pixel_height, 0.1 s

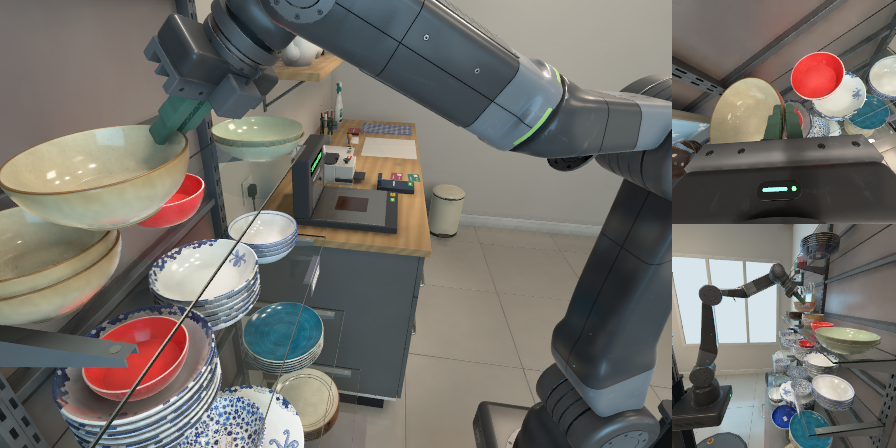R -178 116 394, -70 69 17, 48 29 83, 6. Camera 519, 1 50 87, 100 -2 0

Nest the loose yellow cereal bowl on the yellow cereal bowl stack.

R125138399495498503495
